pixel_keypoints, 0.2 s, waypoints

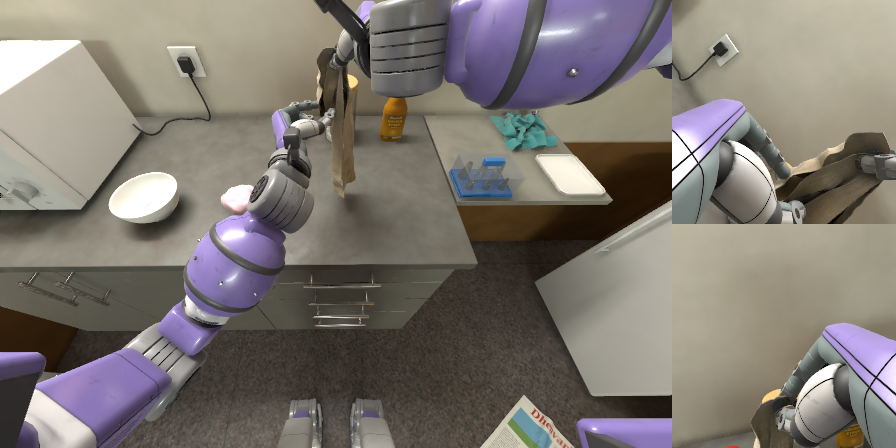R -3 -270 405, -53 -6 85, 44 -88 21, 0, tips 10 43 122, 17 52 124, 6 45 63, -10 43 56. L -27 -211 456, 65 -60 46, 76 53 -38, 13, tips 15 -27 124, 16 -66 125, 6 -44 74, -10 -40 66. Base. Head 0 54. Camera 1411, 0 -58 -81

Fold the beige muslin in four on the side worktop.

R548178500495259499499245499t508527486i506472483m500499501r500499500 L435371498488332504480326493t500493499i500507499m500500500r500500499 B500499500 E498496
